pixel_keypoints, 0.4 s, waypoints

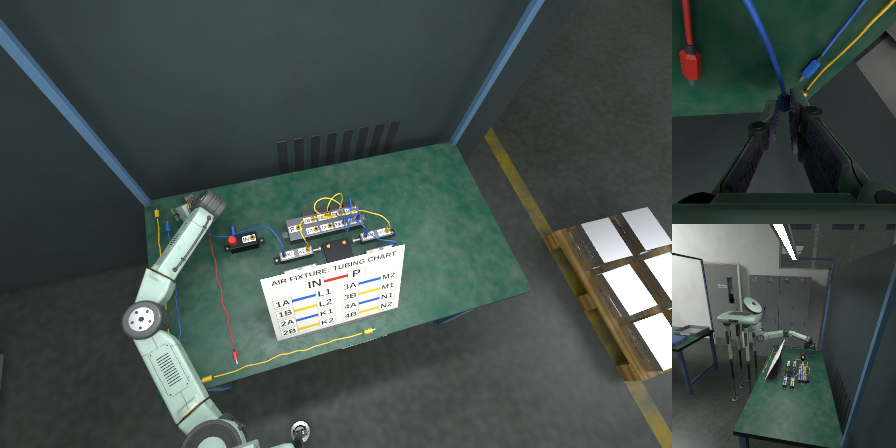R -547 -40 1215, -70 9 71, -60 47 -65, 12. Base. Camera 1189, 8 -43 -90

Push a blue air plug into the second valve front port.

R352472452348486462343492469 B500500500
